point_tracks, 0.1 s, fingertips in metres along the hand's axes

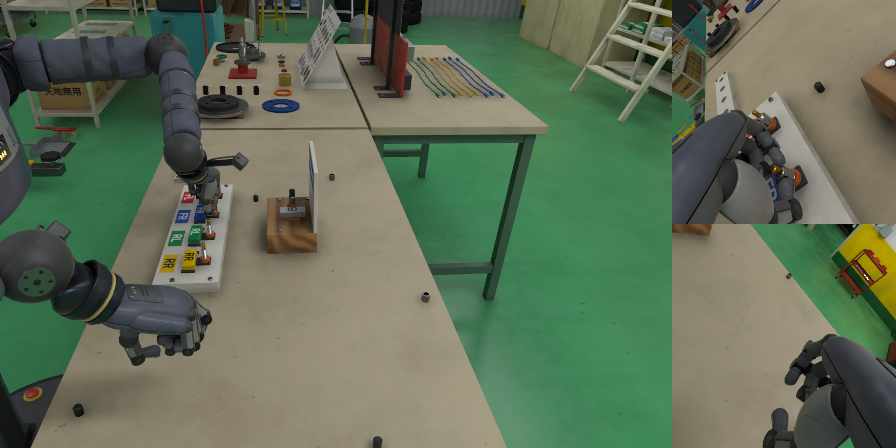R -213 169 660, 2 84 55, 88 -28 39, 15, tips 17 26 106, 17 68 108, 7 44 74, -10 40 66, -21 39 59. L -278 -34 1141, -3 82 57, 2 57 -82, 6, tips 17 -32 107, 18 -62 108, 7 -44 74, -10 -40 66, -22 -39 59. Base. Camera 621, 3 -85 -52
0: (152.3, 280.8, 0.595)
1: (159.0, 356.8, 0.653)
2: (185.6, 346.7, 0.667)
3 thumb: (0.017, 0.026, 0.106)
4 index: (0.017, 0.068, 0.108)
5 middle: (0.007, 0.044, 0.074)
6 ring: (-0.010, 0.040, 0.066)
7 little: (-0.021, 0.039, 0.059)
10: (206.1, 161.0, 1.072)
11: (211.0, 211.3, 1.130)
12: (213.1, 205.1, 1.152)
13 thumb: (0.017, -0.032, 0.107)
14 index: (0.018, -0.062, 0.108)
15 middle: (0.007, -0.044, 0.074)
16 ring: (-0.010, -0.040, 0.066)
17 little: (-0.022, -0.039, 0.059)
base: (0.000, 0.000, 0.000)

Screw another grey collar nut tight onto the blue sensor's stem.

0: (152.4, 280.7, 0.595)
1: (159.3, 356.7, 0.653)
2: (185.6, 346.7, 0.667)
3 thumb: (0.017, 0.025, 0.107)
4 index: (0.018, 0.067, 0.108)
5 middle: (0.007, 0.043, 0.073)
10: (206.1, 161.1, 1.072)
11: (211.1, 211.0, 1.132)
12: (213.0, 205.6, 1.150)
13 thumb: (0.017, -0.034, 0.107)
14 index: (0.019, -0.057, 0.108)
17 little: (-0.021, -0.039, 0.060)
